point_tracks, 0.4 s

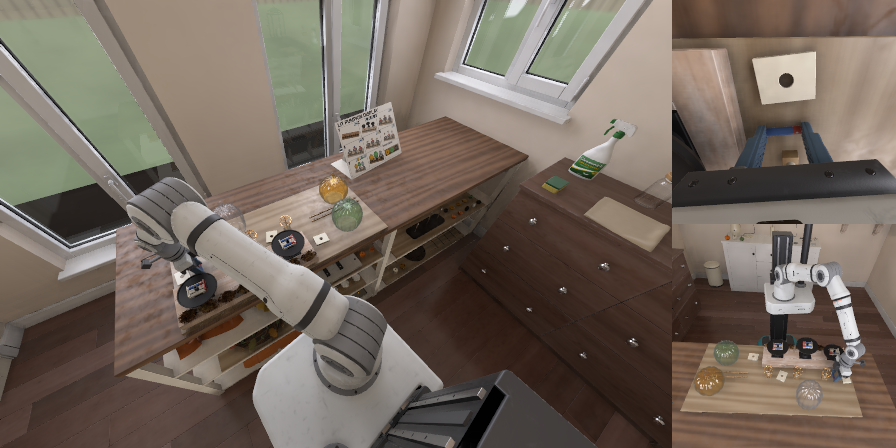R -520 168 864, 13 56 81, -59 -62 52, 43. Base. Head -40 49. Camera 791, 0 -66 -76
0: (176.6, 252.7, 0.766)
1: (201.0, 273.2, 0.848)
2: (196.5, 261.3, 0.881)
base: (0.000, 0.000, 0.000)
head: (-0.698, 0.856)

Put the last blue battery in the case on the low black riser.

0: (164.0, 242.2, 0.711)
1: (190.5, 264.4, 0.795)
2: (187.5, 253.8, 0.823)
